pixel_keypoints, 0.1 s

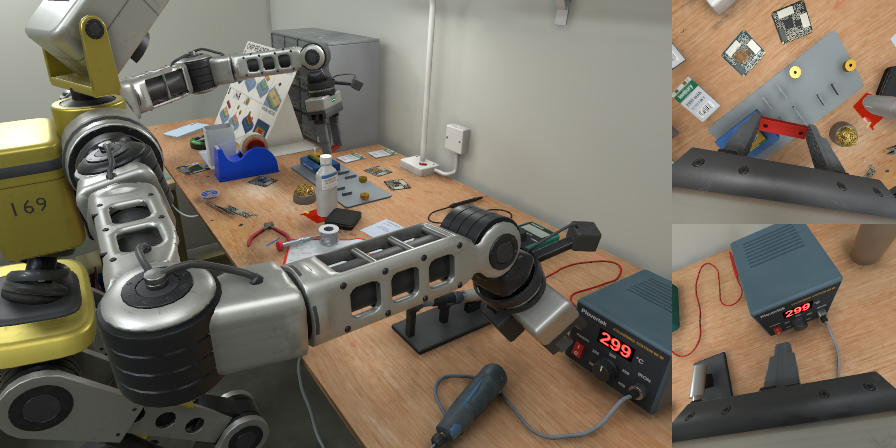R 265 136 581, 62 58 54, 33 43 -84, 0. L -9 -192 1188, 18 92 35, -36 39 -85, 63. Base. Camera 460, -2 -89 -46

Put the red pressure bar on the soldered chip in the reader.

R678593500 L484294502490374511492362509 B500500500
